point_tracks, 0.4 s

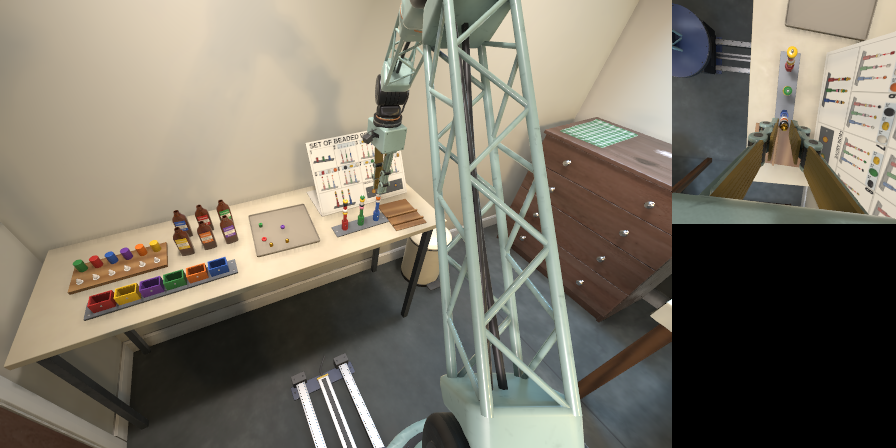R 163 -144 1101, 0 75 66, -37 -62 69, 23. Camera 803, 0 -74 -67
0: (382.3, 155.1, 1.021)
1: (381.6, 187.2, 1.086)
2: (376.2, 181.2, 1.116)

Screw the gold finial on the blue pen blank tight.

0: (382.2, 155.2, 1.021)
1: (384.2, 185.9, 1.093)
2: (373.7, 182.5, 1.109)
